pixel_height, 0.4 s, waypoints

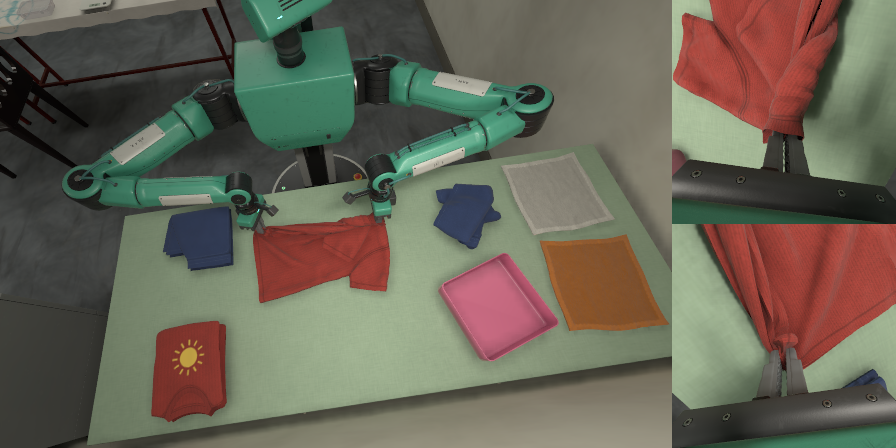R -313 914 396, 2 99 -17, -21 -16 -97, 7. L 77 854 395, 2 99 -15, -12 15 98, 3. Base. Camera 947, -6 91 40, 100 6 0

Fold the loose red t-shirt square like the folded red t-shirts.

R260227032500500500499 L375204098520500503497 B500500500
